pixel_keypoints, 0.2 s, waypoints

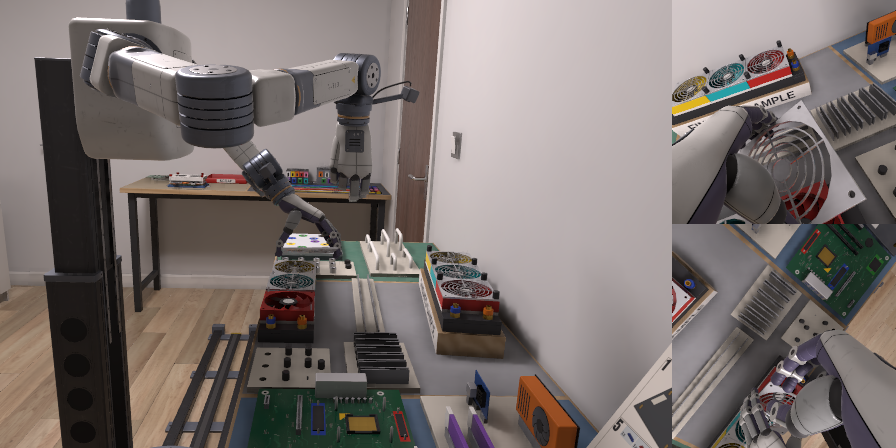R 41 -74 999, -5 53 85, 1 85 -53, 15, tips 15 32 124, 23 62 125, 6 62 125, -10 40 66, -21 40 59. L -61 65 1116, 1 99 -11, -100 0 -5, 96, tips 15 19 119, 21 -113 119, 4 -108 124, -13 -111 119, -28 -103 103. Base. Camera 1299, 3 -97 -22

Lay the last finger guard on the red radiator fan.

R525384500t500499500i500501500m500501500r500500500l500499500 L464480495437559512489560511t498495501i500505502m500506501r500503501l500500500 B500500500
